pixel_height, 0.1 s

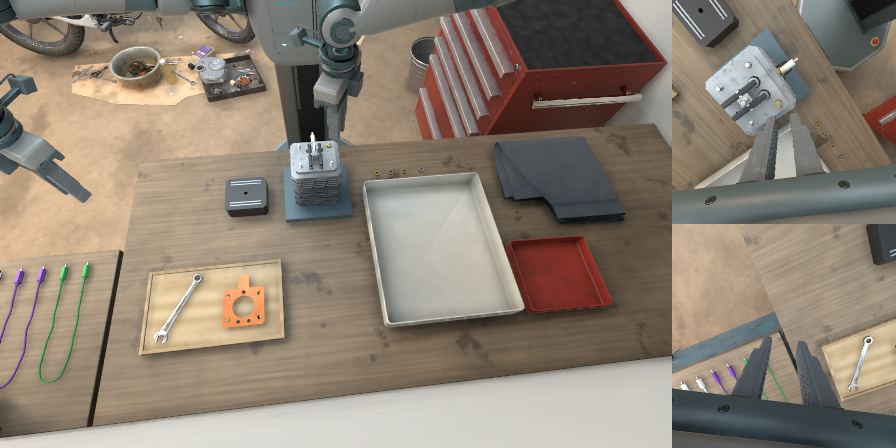R -515 587 356, 0 100 0, 91 0 -41, 33. L 14 587 524, 0 100 0, 37 0 93, 18. Base. Camera 813, 2 90 44, 100 -2 0

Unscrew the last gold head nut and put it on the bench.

R073190227500500500500 L331132219500503500500 B500500500
